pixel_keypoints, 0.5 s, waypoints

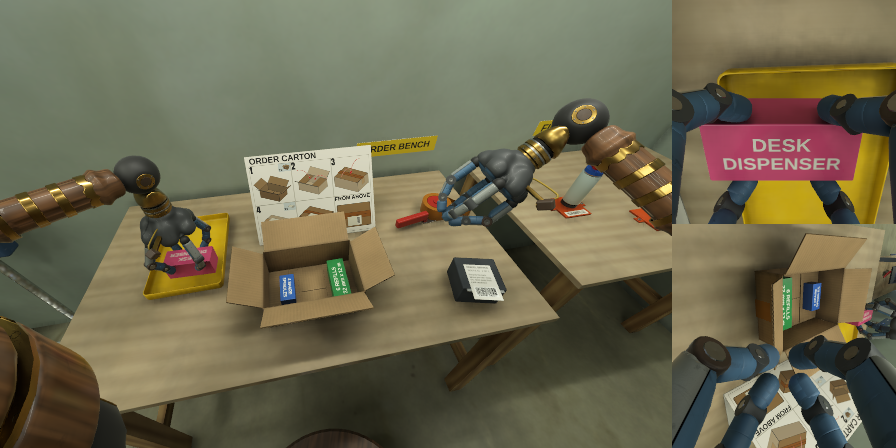R 263 -25 631, -70 59 41, -62 -78 7, 19, tips 0 -19 179, 20 0 179, 0 20 179, -20 0 179. L -427 95 787, 0 71 70, -58 57 -58, 82, tips 0 51 178, 51 1 178, -1 -50 178, -50 -1 178. Base. Head 9 45. Camera 731, 0 -71 -71

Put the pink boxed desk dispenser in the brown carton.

R660431500t500500500i500500501m500500500r500500501 L333448354336515383370494360t500494499i492496498m504508498r509505498 B500500500
